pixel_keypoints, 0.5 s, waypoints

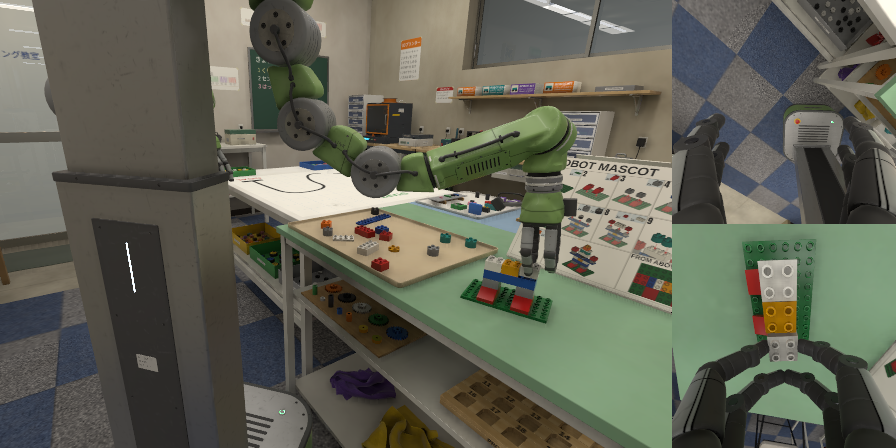R 398 83 687, 10 97 22, 59 -23 77, 25, tips 18 -21 146, 18 20 146, -18 5 141, -18 -5 141. L -429 -157 1190, -2 95 30, 96 9 -25, 126, tips 18 74 147, 18 -74 147, -18 -74 147, -18 74 147. Base. Camera 369, 1 -95 -30

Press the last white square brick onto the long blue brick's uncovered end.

R703474498699568507702560490t500523490i500466483m500482490r500518490 L369375500 B500500500
